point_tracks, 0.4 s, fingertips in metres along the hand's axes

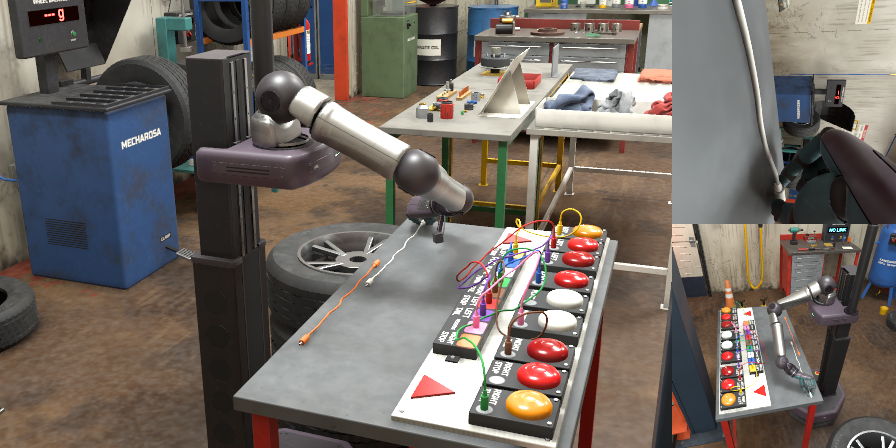R 244 -4 2300, 21 35 91, -92 -24 30, 2, tips 10 35 124, 15 60 126, 6 44 74, -10 40 66, -22 39 60. Base. Camera 764, -2 -94 -33
0: (417.0, 205.8, 2.190)
1: (425.9, 222.5, 2.296)
2: (418.3, 220.6, 2.303)
3 thumb: (0.010, 0.035, 0.124)
4 index: (0.015, 0.060, 0.126)
5 middle: (0.006, 0.044, 0.074)
6 ring: (-0.010, 0.040, 0.066)
7 little: (-0.022, 0.039, 0.060)
base: (0.000, 0.000, 0.000)

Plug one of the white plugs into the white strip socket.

0: (417.2, 202.9, 2.189)
1: (425.7, 219.8, 2.295)
2: (418.8, 218.2, 2.301)
3 thumb: (0.017, 0.056, 0.116)
4 index: (0.020, 0.036, 0.116)
5 middle: (0.006, 0.044, 0.071)
6 ring: (-0.010, 0.040, 0.063)
7 little: (-0.021, 0.039, 0.058)
